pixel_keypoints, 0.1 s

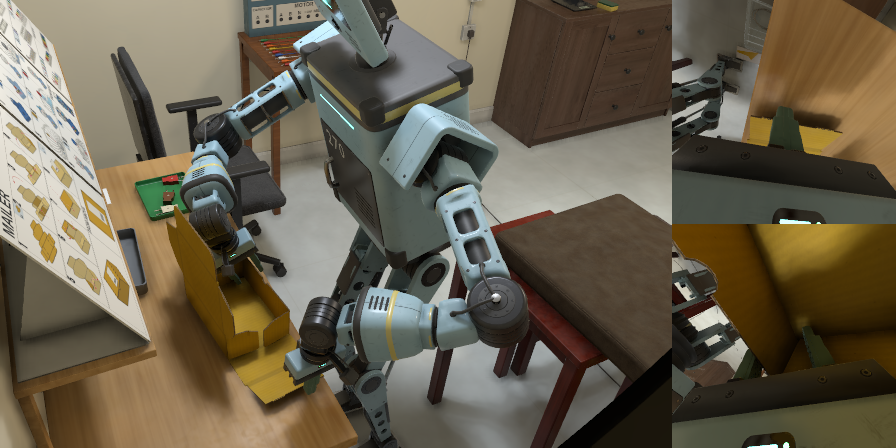R -214 119 1532, 30 58 76, -86 50 -5, 51. L -53 328 1269, -13 73 67, -83 29 -47, 0. Base. Camera 1883, 5 -79 -61

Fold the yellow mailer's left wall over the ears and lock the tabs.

R390539507425564506402588508 L481686498464732505472726505 B500500500
